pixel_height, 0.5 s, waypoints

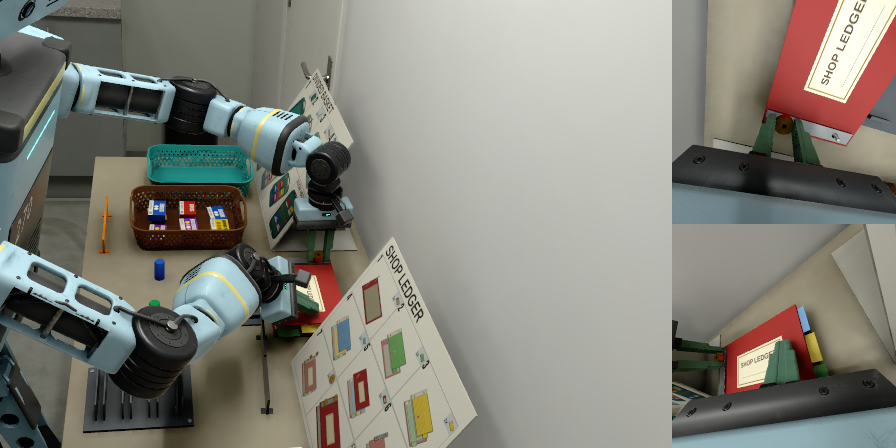R 53 915 1255, 65 62 43, 14 46 -88, 0. L 62 912 1440, 0 100 -1, -97 0 -26, 23. Base. Camera 965, 5 50 86, 99 -11 0

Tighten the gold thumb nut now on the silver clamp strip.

R310307051 L317253052500414500511 B500500500
